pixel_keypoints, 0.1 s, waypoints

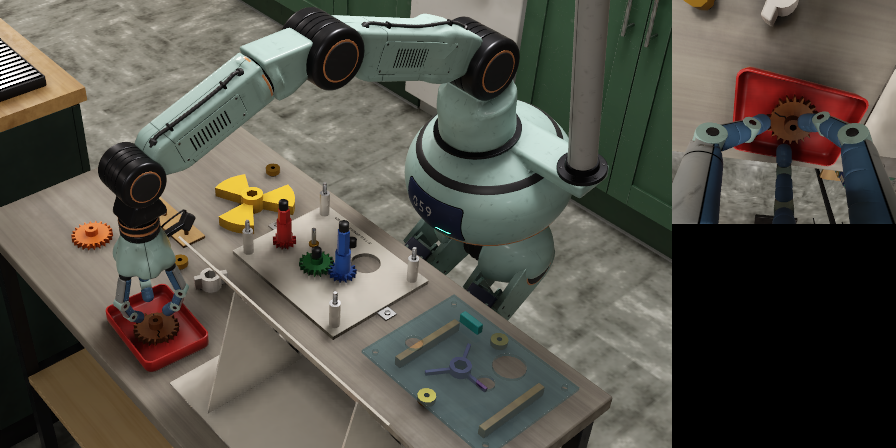R -288 127 1553, -1 78 63, 34 59 -73, 34, tips 0 -25 146, 22 13 146, -22 13 147. Base. Camera 1115, 2 -78 -63

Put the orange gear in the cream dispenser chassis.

R306530500311600501319636499t500500501i499500500m500500500 B500501500
